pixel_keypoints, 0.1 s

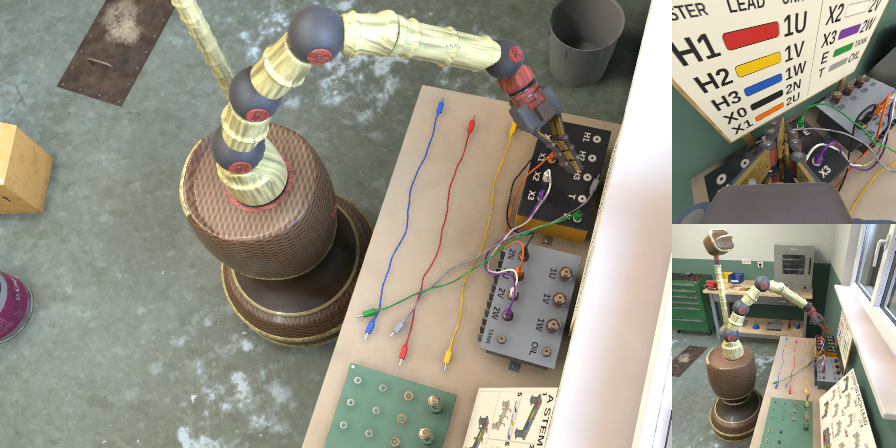R 510 -128 1702, 58 78 24, -78 61 -9, 0. Camera 1788, -17 -36 -92

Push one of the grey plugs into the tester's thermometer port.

R706359512743417506734429506
